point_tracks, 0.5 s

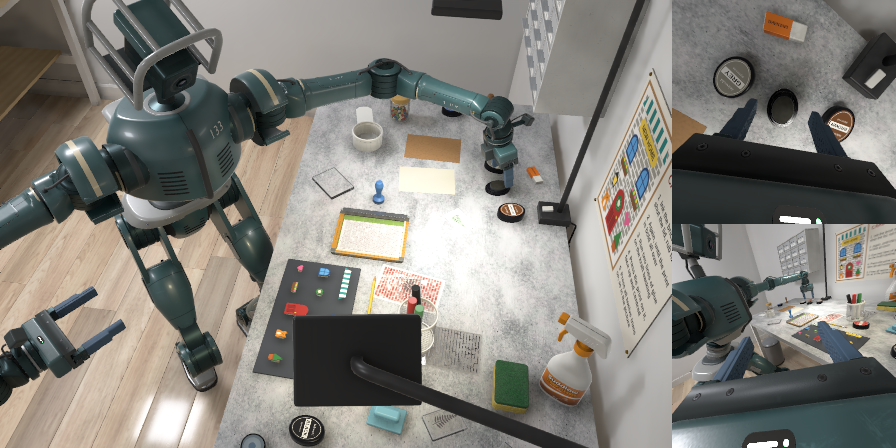R -415 154 1023, 72 -52 47, 70 52 -50, 90. L 440 -136 1518, 27 61 74, 21 71 -67, 72. Base. Camera 1086, -2 -68 -73
0: (37.7, 351.3, 0.968)
1: (87.2, 291.5, 1.051)
2: (117.9, 327.9, 0.996)
10: (498.6, 138.7, 1.429)
11: (508.6, 183.1, 1.487)
12: (494.4, 160.4, 1.549)
base: (0.000, 0.000, 0.000)

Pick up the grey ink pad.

0: (37.7, 351.3, 0.967)
1: (87.2, 291.4, 1.051)
2: (117.9, 327.9, 0.996)
10: (495.2, 151.1, 1.454)
11: (505.6, 194.0, 1.513)
12: (490.7, 171.4, 1.574)
